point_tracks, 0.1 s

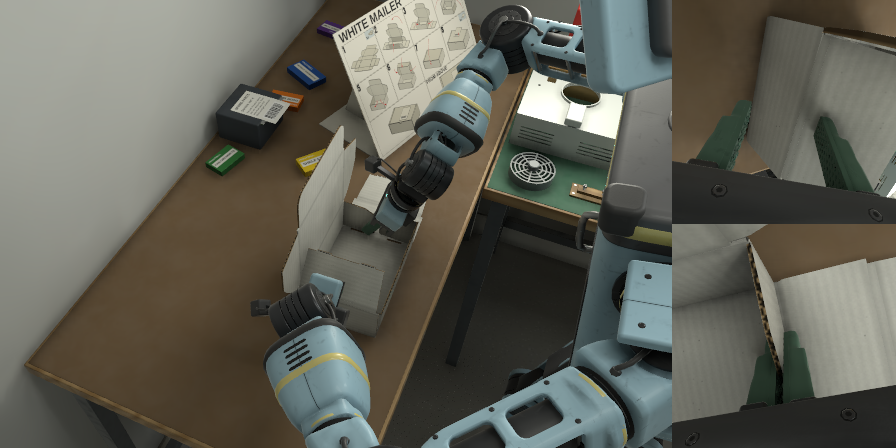R 68 6 1300, -46 45 77, 36 -70 62, 2. L -10 144 1090, 18 9 98, 29 -96 3, 55. Base. Camera 1015, 1 -65 -76
0: (400.3, 197.6, 1.208)
1: (366.8, 229.8, 1.293)
2: (370.4, 222.0, 1.307)
10: (314.3, 311.4, 0.973)
11: (335.7, 286.8, 1.091)
12: (322.7, 329.0, 1.089)
base: (0.000, 0.000, 0.000)

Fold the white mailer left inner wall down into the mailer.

0: (400.3, 201.9, 1.220)
1: (367.9, 233.3, 1.307)
2: (371.2, 226.2, 1.319)
10: (325.1, 290.2, 0.993)
11: (339.1, 272.9, 1.115)
12: (325.4, 314.1, 1.107)
